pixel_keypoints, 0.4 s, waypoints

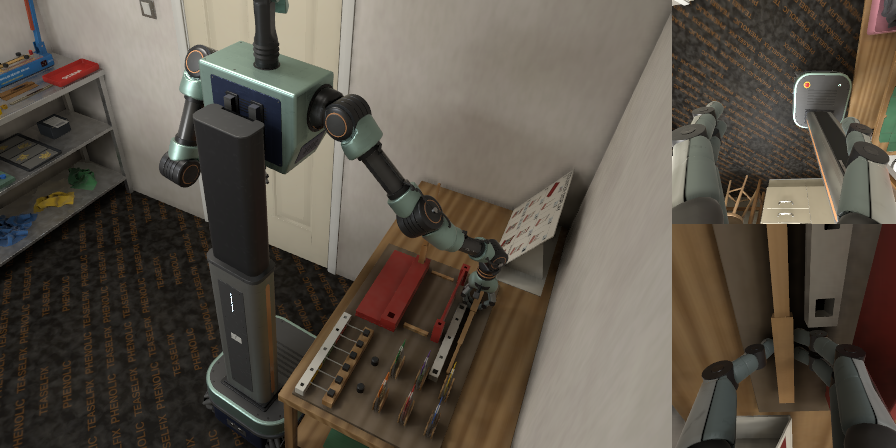R 459 263 1701, -3 73 68, -89 -33 32, 17, tips 0 -17 146, 12 17 147, -12 17 146. L -315 -194 1924, -9 73 68, 81 45 -38, 126, tips 0 75 145, 12 -74 147, -12 -74 147. Base. Camera 1329, 5 -75 -66

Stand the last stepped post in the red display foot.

R648575491642613493636609490t500523489i500484493m500482493 L414380500 B500500500
